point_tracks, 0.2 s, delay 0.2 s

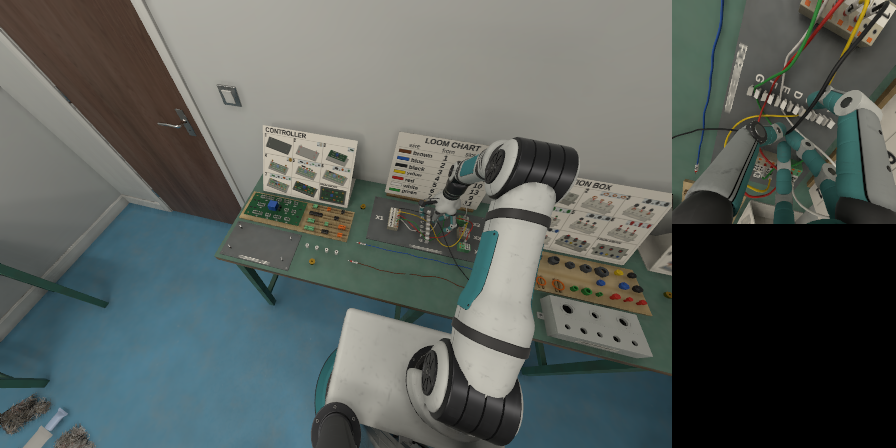R 409 -21 990, 0 56 83, 71 -59 39, 9, tips 0 -9 147, 53 -17 146, 6 8 147, -11 15 147, -53 -17 146. Base. Camera 1760, 0 -55 -83
0: (446.7, 198.8, 0.891)
1: (433.6, 219.8, 0.985)
2: (437.5, 215.7, 0.996)
3: (0.000, -0.009, 0.147)
4: (0.053, -0.017, 0.146)
5: (0.006, 0.008, 0.147)
6: (-0.011, 0.015, 0.147)
7: (-0.053, -0.017, 0.146)
base: (0.000, 0.000, 0.000)

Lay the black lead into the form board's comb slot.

0: (445.5, 203.2, 0.923)
1: (433.2, 223.0, 1.018)
2: (436.4, 218.9, 1.029)
3: (0.000, -0.008, 0.147)
4: (0.053, -0.017, 0.147)
5: (0.005, 0.007, 0.147)
